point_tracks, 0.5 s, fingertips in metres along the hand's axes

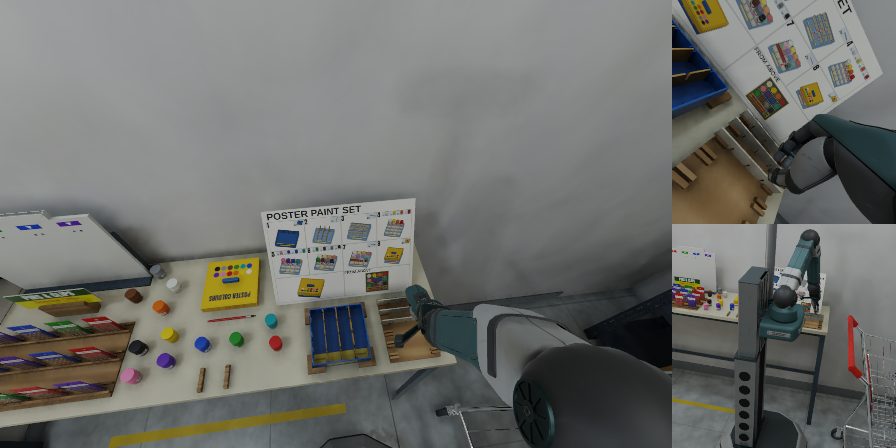R 218 238 768, 21 59 78, -12 -77 62, 12, tips 15 33 124, 21 60 126, 4 60 125. Base. Head 83 52. Camera 825, 0 -62 -78
0: (415.4, 292.4, 0.674)
1: (416.4, 315.6, 0.758)
2: (413.0, 304.4, 0.777)
3 thumb: (0.015, 0.033, 0.124)
4 index: (0.021, 0.060, 0.126)
5 middle: (0.004, 0.060, 0.125)
base: (0.000, 0.000, 0.000)
head: (1.448, 0.899)

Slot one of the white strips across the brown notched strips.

0: (412.8, 297.0, 0.693)
1: (414.1, 319.2, 0.777)
2: (410.8, 308.1, 0.797)
3 thumb: (0.015, 0.034, 0.125)
